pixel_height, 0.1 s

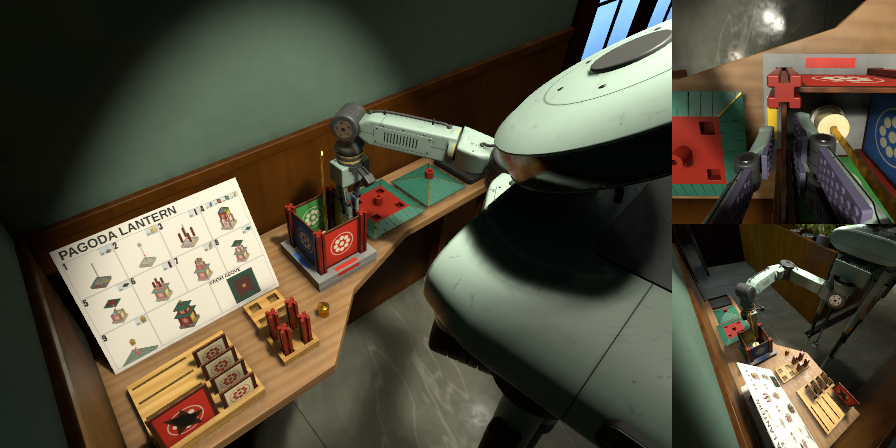R 11 735 910, 0 100 0, -81 0 -59, 17. Base. Camera 889, -2 66 75, 100 4 0

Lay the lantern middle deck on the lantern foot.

R349206154500500500499 B500500500
